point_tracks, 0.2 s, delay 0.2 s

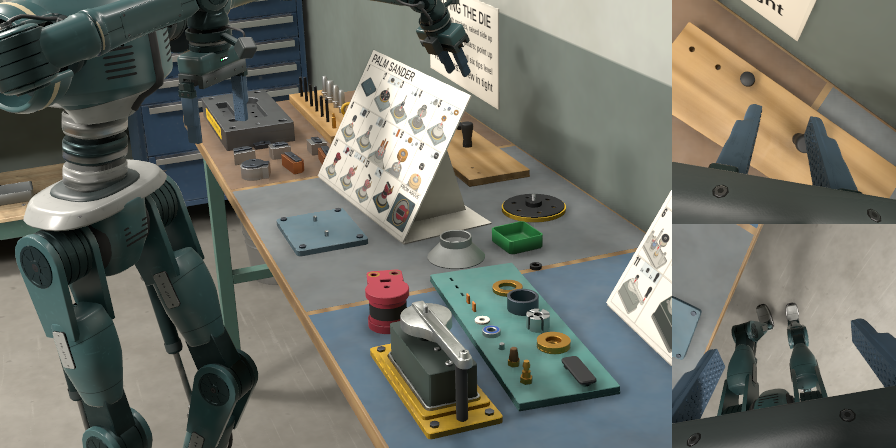R -184 -157 1694, 6 92 39, -51 36 -78, 110. L 275 -352 2453, 42 67 61, 63 26 -73, 39. Base. Camera 832, -6 -92 -39
0: (209.5, 47.7, 1.648)
1: (241.8, 111.2, 1.745)
2: (192.1, 135.4, 1.644)
10: (437.4, 26.1, 2.380)
11: (465.8, 69.7, 2.431)
12: (447.3, 65.7, 2.474)
base: (0.000, 0.000, 0.000)

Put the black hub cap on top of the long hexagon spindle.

0: (209.8, 48.0, 1.647)
1: (242.1, 111.4, 1.744)
2: (192.3, 135.7, 1.643)
10: (437.6, 26.2, 2.379)
11: (466.0, 69.8, 2.431)
12: (447.5, 65.8, 2.473)
base: (-0.042, 0.051, -0.020)
